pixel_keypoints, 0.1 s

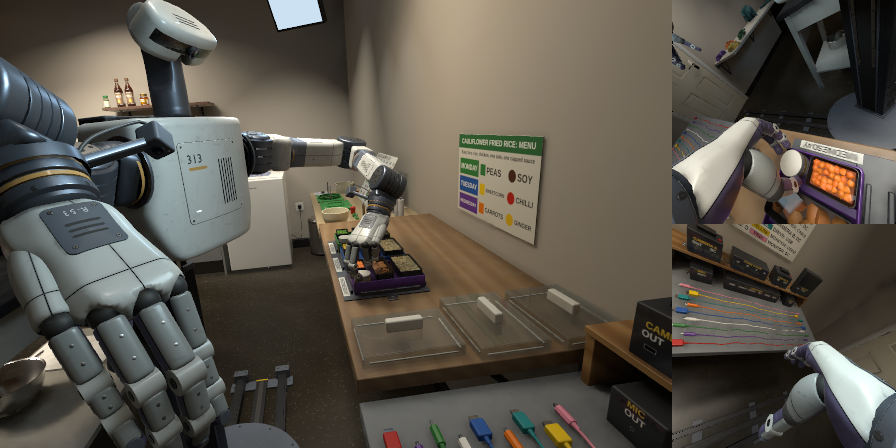R -129 115 254, 7 96 27, 83 9 -55, 96, tips 15 -12 123, 21 106 124, 4 106 125, -13 107 122, -28 104 102. L 64 111 851, 6 96 29, 61 -27 74, 42, tips 17 -17 125, 24 -74 125, 6 -73 125, -10 -43 56, -22 -42 51. Base. Camera 400, -7 -96 -27

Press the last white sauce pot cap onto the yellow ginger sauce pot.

R283498500 L526490475535555481520570471t499501500i500497500m500495500r500502506l500502505
